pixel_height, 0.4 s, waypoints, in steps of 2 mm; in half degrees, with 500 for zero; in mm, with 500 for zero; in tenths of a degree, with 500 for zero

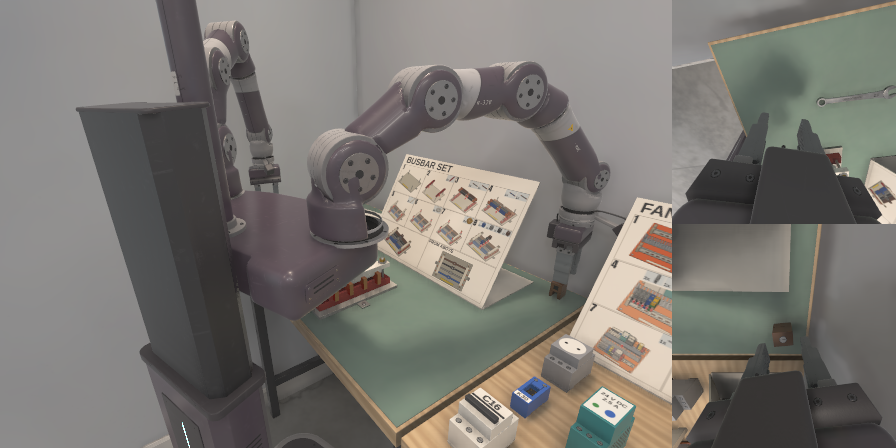R 489 438 711, 0 100 0, 73 0 68, 45. L -239 374 1115, 0 100 0, 98 0 19, 42. Base. Camera 1361, -2 38 92, 100 6 0

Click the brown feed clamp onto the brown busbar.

R559279451500509500500 L268203494500500500500 B500500500
